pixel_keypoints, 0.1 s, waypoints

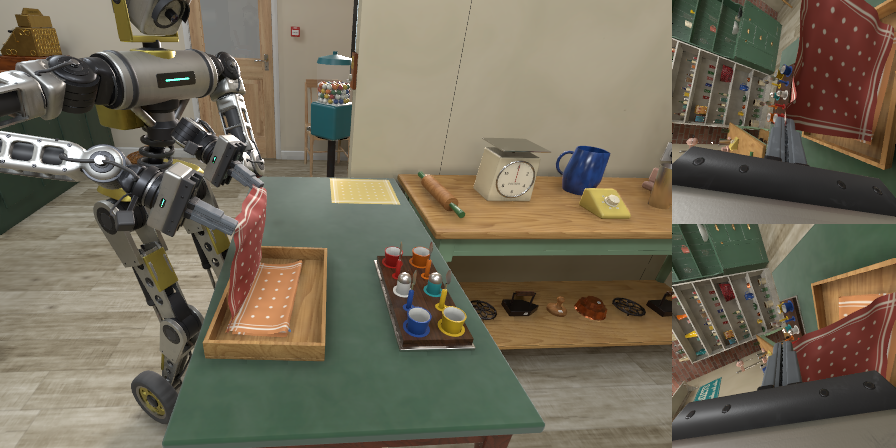R -185 3 630, 87 45 20, -49 76 42, 1. L -181 -88 830, 79 59 -13, -50 76 42, 2. Base. Camera 543, 4 -89 -46

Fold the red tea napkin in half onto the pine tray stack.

R337467513404507512401518508 L388406508426453506429446510 B500500500
